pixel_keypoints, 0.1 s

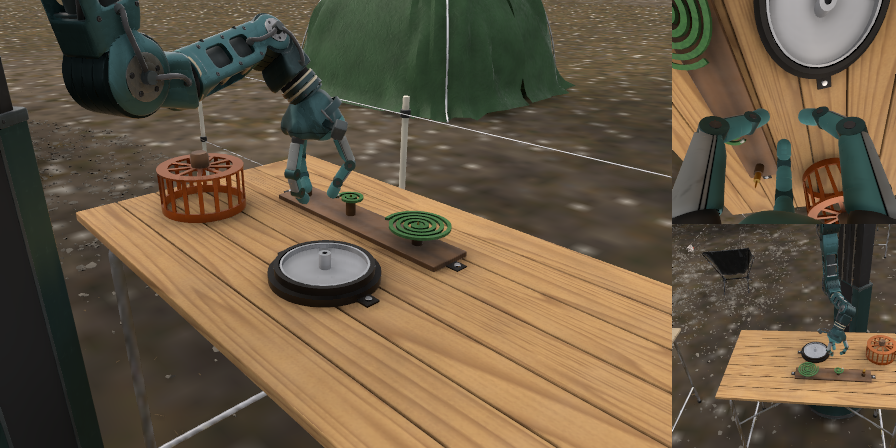R -36 -57 913, 1 91 40, -100 -1 5, 41, tips 0 -28 152, 25 14 152, -25 14 152. Base. Camera 411, 0 -91 -41

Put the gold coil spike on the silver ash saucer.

R472316567491417571456420558t500500500i500500500m500500500 B500500500
